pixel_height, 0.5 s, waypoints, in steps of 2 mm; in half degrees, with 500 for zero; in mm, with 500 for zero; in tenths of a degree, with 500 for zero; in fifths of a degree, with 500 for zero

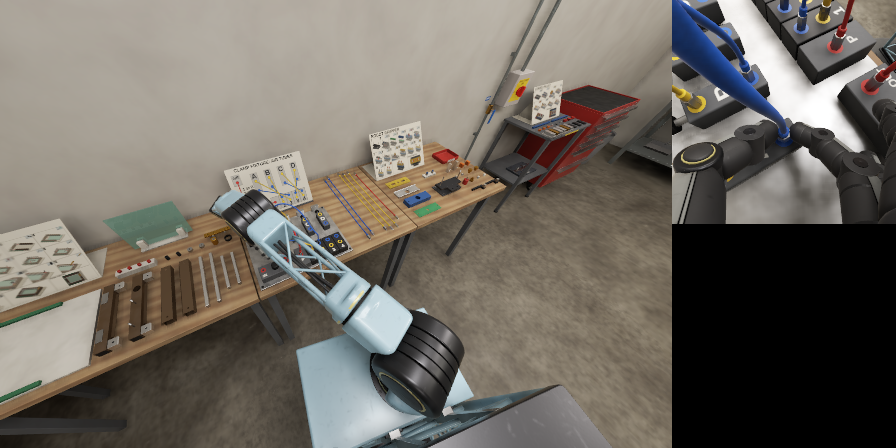R -301 897 696, 68 74 -2, -8 4 -100, 10, tips 0 -18 175, 30 95 176, 0 15 178, -30 94 176. Base. Head -17 49. Camera 1836, 0 75 66, 100 0 0

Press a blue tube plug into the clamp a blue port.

R274237469500500500509t500495500i500504498m500504499r500504498 B500500500 E501500
